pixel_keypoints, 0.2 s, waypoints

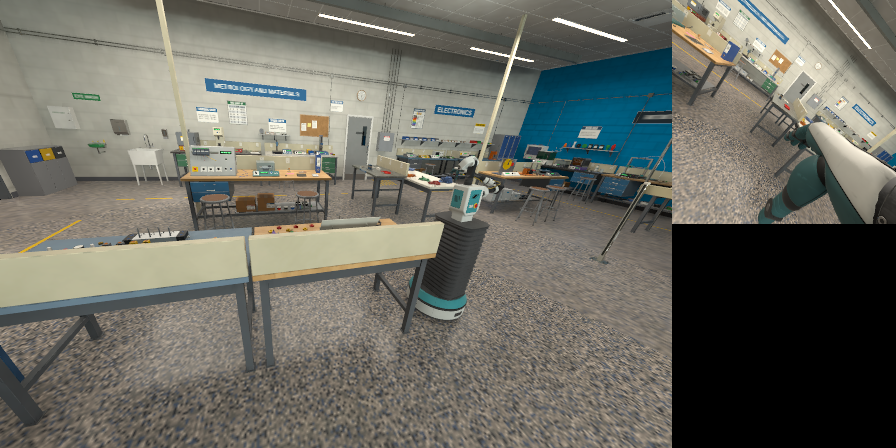R 1287 -529 2462, -16 65 74, -19 -76 62, 96, tips 15 -12 123, 21 106 124, 4 106 125, -13 107 122, -28 104 102. Base. Camera 819, 6 -92 -40

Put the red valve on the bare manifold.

R621413500 B547491510
